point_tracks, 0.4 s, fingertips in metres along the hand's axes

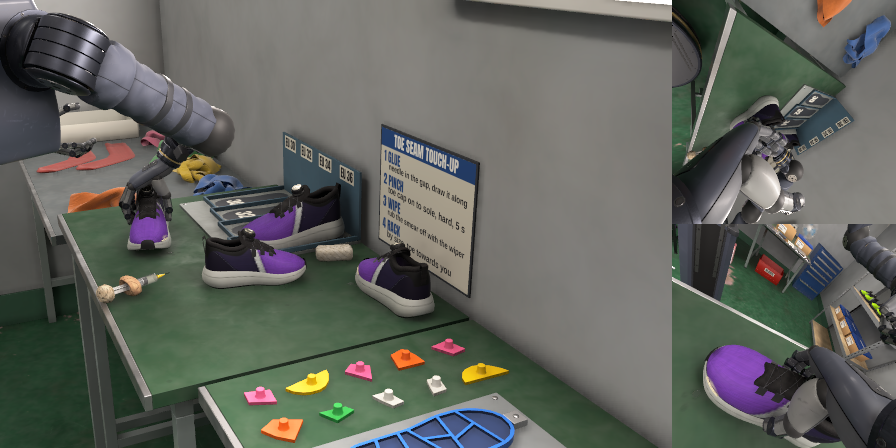R -432 -16 1766, 0 94 34, -98 7 -19, 65, tips 15 2 124, 21 86 125, 4 80 126, -13 81 121, -28 80 109. L -597 -234 1810, 94 -34 -3, -33 -90 -26, 73, tips 15 -3 124, 21 -91 125, 4 -91 125, -12 -91 121, -27 -89 109. Base. Camera 1504, 0 -94 -34
0: (142.4, 165.7, 1.724)
1: (165.8, 214.8, 1.774)
2: (127.7, 217.3, 1.758)
3 thumb: (0.015, 0.002, 0.124)
4 index: (0.021, 0.086, 0.125)
5 middle: (0.004, 0.080, 0.126)
6 ring: (-0.013, 0.081, 0.121)
7 little: (-0.028, 0.080, 0.109)
10: (34.3, 141.2, 1.813)
11: (73.3, 105.2, 1.797)
12: (89.9, 142.1, 1.822)
13 thumb: (0.015, -0.003, 0.124)
14 index: (0.021, -0.091, 0.125)
15 middle: (0.004, -0.091, 0.125)
16 ring: (-0.012, -0.091, 0.121)
17 little: (-0.027, -0.089, 0.109)
base: (0.000, 0.000, 0.000)

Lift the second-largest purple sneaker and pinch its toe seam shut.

0: (142.5, 165.7, 1.724)
1: (156.2, 215.4, 1.770)
2: (137.8, 216.6, 1.762)
3 thumb: (0.017, 0.039, 0.119)
4 index: (0.021, 0.068, 0.123)
5 middle: (0.004, 0.071, 0.123)
6 ring: (-0.013, 0.077, 0.121)
7 little: (-0.027, 0.078, 0.109)
14 index: (0.021, -0.090, 0.125)
17 little: (-0.028, -0.092, 0.108)
